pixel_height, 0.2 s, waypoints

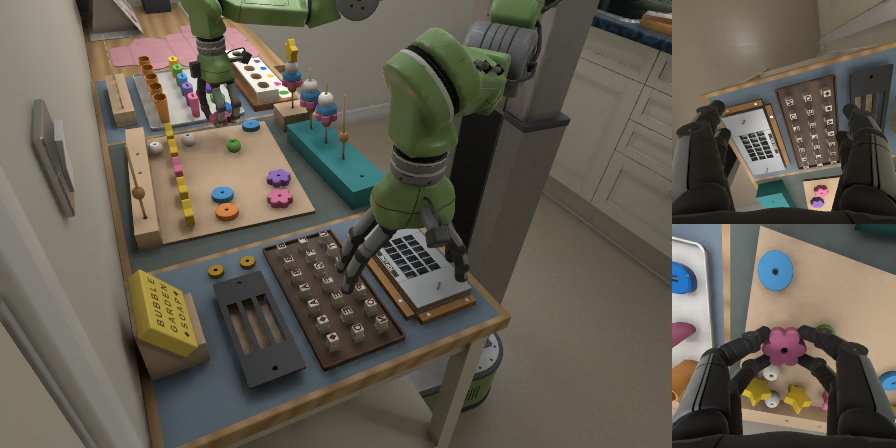R -258 507 1005, -1 100 -1, 62 0 -78, 29, tips 18 -21 147, 18 23 146, -18 23 147, -18 -23 146. L 95 429 432, 0 100 0, -99 0 -16, 126, tips 18 74 147, 18 -74 147, -18 -74 147, -18 74 147. Base. Camera 576, 1 64 77, 100 -2 0

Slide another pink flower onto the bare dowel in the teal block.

R229109091498519499485t500507498i500490497m500488497r500509497 L401268148500500500500 B500500500
